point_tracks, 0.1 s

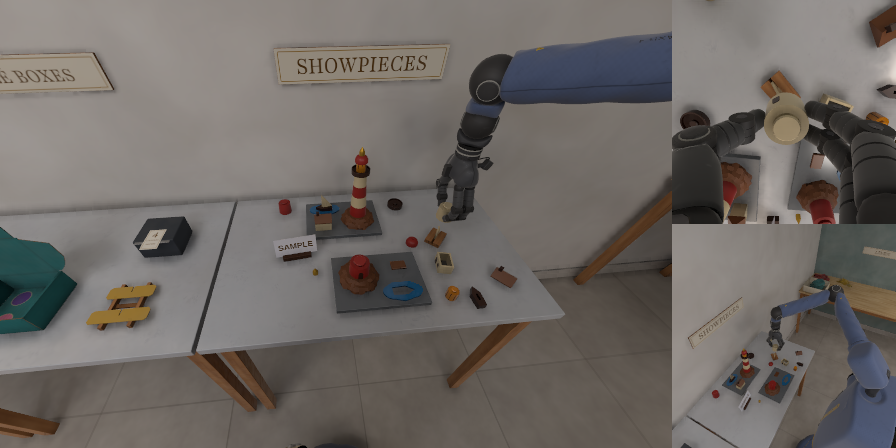R 335 -47 780, 1 72 69, 15 68 -71, 41, tips 0 -31 176, 15 32 178, -15 31 178. Base. Camera 650, 0 -72 -69
0: (458.5, 173.6, 0.697)
1: (441.3, 201.2, 0.801)
2: (450.5, 214.1, 0.758)
3: (0.000, -0.031, 0.176)
4: (0.015, 0.032, 0.178)
5: (-0.015, 0.031, 0.178)
base: (0.000, 0.000, 0.000)

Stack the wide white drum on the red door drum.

0: (448.1, 175.5, 0.678)
1: (434.9, 205.1, 0.778)
2: (437.1, 215.3, 0.745)
3: (0.000, -0.023, 0.174)
4: (0.015, 0.025, 0.176)
5: (-0.015, 0.025, 0.176)
